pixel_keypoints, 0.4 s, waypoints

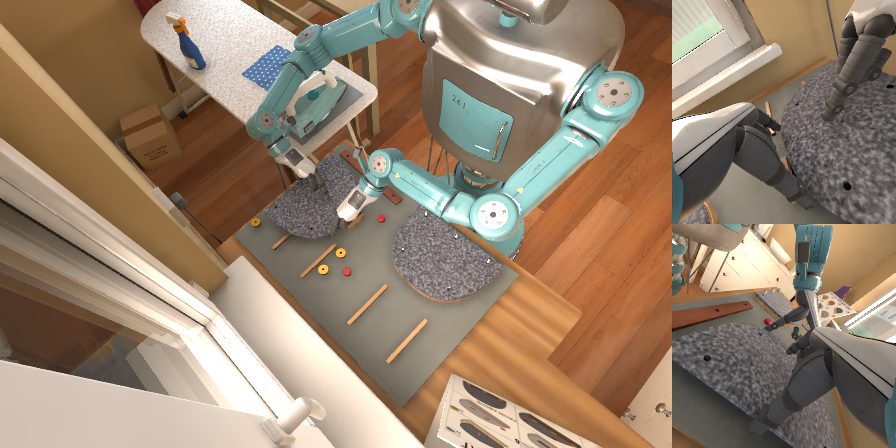R -64 -105 1180, 25 59 77, 67 47 -58, 76, tips 15 -16 122, 15 105 124, 6 44 75. L 28 -15 1148, -8 34 94, 64 -71 31, 72, tips 12 12 123, 15 -106 124, 6 -44 75. Base. Camera 1043, -12 -46 -88

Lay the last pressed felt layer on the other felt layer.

R455386485466428477482441478t500511502i500500500m500500501 L509450471516463472497496474t507499501i501500500m500500501 B500500500
